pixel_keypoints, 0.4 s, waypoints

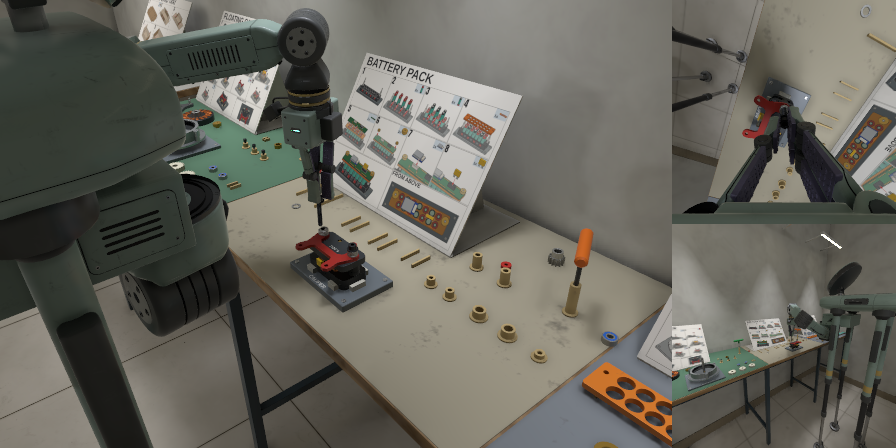R -30 -56 902, 6 85 52, 52 -47 71, 9. Base. Camera 572, -5 -85 -52

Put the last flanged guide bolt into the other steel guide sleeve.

R477349500480456503486448497 B500500500
